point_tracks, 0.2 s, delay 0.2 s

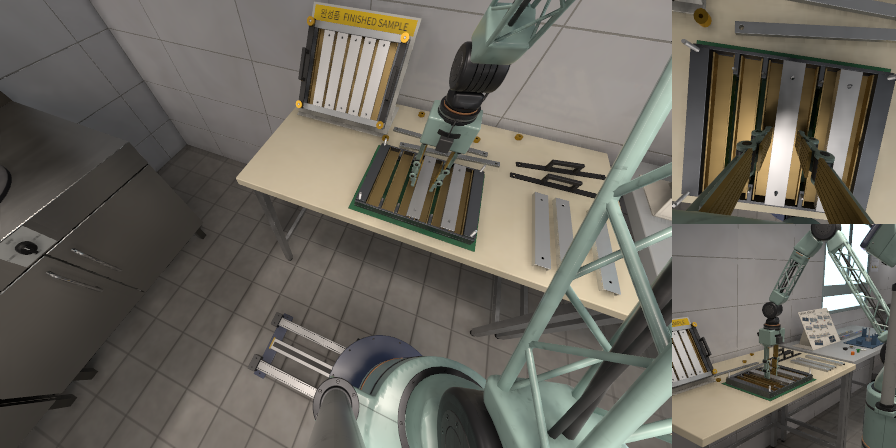R 288 -141 763, 0 52 86, 92 33 -20, 47. Base. Camera 634, 0 -51 -86
0: (437.1, 151.2, 0.660)
1: (413.3, 176.8, 0.770)
2: (433.7, 182.8, 0.757)
base: (0.000, 0.000, 0.000)

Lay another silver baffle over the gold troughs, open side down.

0: (439.4, 148.3, 0.650)
1: (415.0, 174.6, 0.760)
2: (435.7, 180.7, 0.746)
